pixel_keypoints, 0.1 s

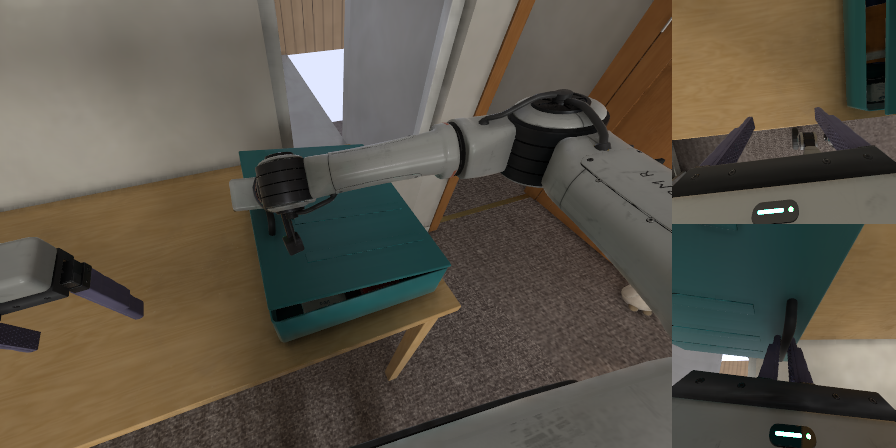R -150 -54 578, -34 -2 94, -93 14 -33, 14. L -334 132 361, -6 53 85, 94 -26 23, 112. Base. Head -14 49. Camera 1336, 0 -66 -75

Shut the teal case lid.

R432469526434472519425475529 L158605499 E500500
